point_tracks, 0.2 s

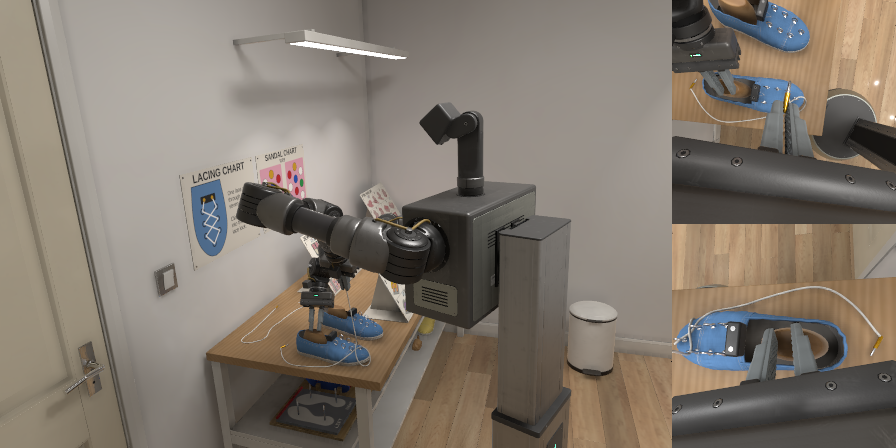R -71 354 1655, -7 94 -34, -97 1 22, 17. L 30 196 1533, 19 76 62, 88 15 -45, 5. Base. Camera 852, -7 -96 -25
0: (317.1, 292.0, 1.695)
1: (319.4, 326.8, 1.651)
2: (309.0, 326.4, 1.659)
10: (337.2, 257.6, 1.459)
11: (347.8, 285.5, 1.527)
12: (340.9, 283.9, 1.539)
base: (0.000, 0.000, 0.000)

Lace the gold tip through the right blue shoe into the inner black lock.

0: (317.5, 292.7, 1.697)
1: (319.8, 327.5, 1.652)
2: (309.3, 327.1, 1.661)
10: (330.1, 237.9, 1.428)
11: (342.2, 266.9, 1.496)
12: (336.5, 266.0, 1.506)
